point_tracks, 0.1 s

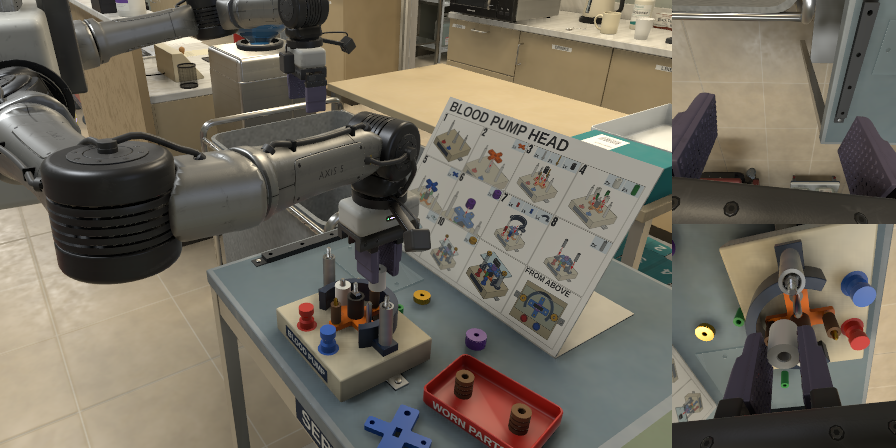R 57 57 754, 2 88 48, -84 27 -46, 23. L -59 -251 1113, 1 88 48, 38 44 -81, 94. Base. Camera 563, -1 -88 -48
0: (378.8, 184.6, 0.697)
1: (389.4, 260.3, 0.764)
2: (364.0, 269.9, 0.744)
10: (303.3, 35.4, 1.056)
11: (315.6, 105.2, 1.067)
12: (296.1, 90.6, 1.160)
base: (0.000, 0.000, 0.000)

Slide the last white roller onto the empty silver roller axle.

0: (370.9, 183.8, 0.690)
1: (375.1, 262.8, 0.752)
2: (363.0, 267.3, 0.743)
10: (303.5, 35.2, 1.056)
11: (315.7, 105.1, 1.067)
12: (296.3, 90.4, 1.160)
